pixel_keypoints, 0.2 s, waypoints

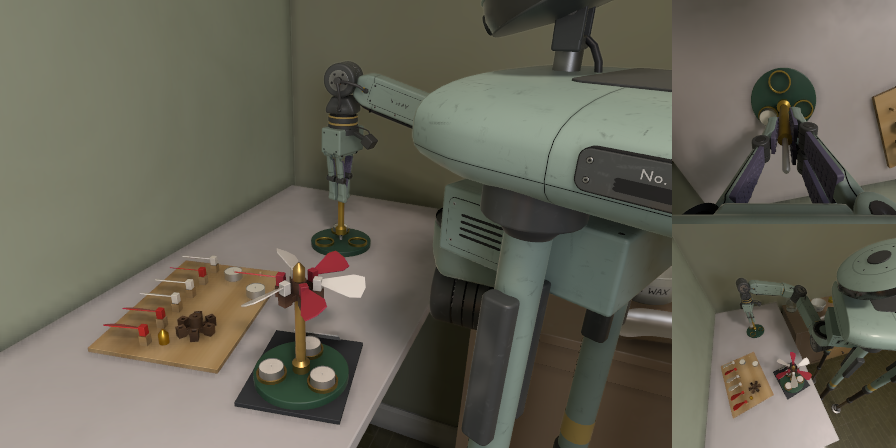R 13 -72 1136, -2 93 38, -64 28 -72, 12. Base. Camera 1362, 1 -92 -39

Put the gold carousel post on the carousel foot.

R506377503507454499501457507 B500500500
